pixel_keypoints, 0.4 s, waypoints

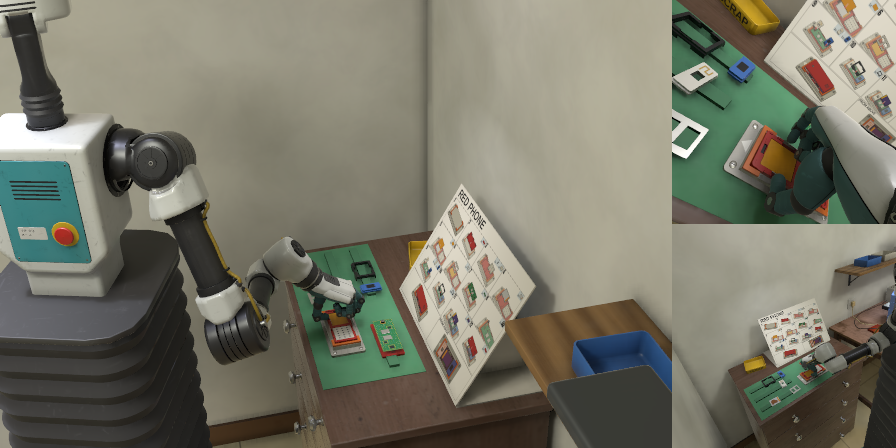R 6 214 1950, 6 86 51, 97 -17 15, 27, tips 17 18 107, 16 76 108, 6 44 74, -10 40 66, -22 39 60. Base. Camera 1196, -5 -86 -51

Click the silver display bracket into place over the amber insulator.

R479542538476610536492605536t499500500i500500500m500500499r500500500l500500500 B500500500
